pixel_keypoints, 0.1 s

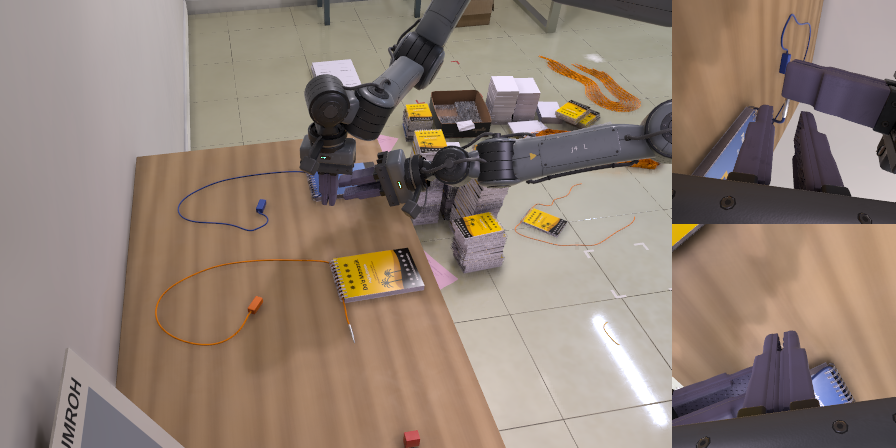R -13 -53 1221, 1 75 66, -99 -10 14, 3. L 23 -72 1239, -92 16 35, -35 -74 -57, 20. Base. Camera 830, -1 -75 -66

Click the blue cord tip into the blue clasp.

R491379500496458500487456500 L568427501 B500500500
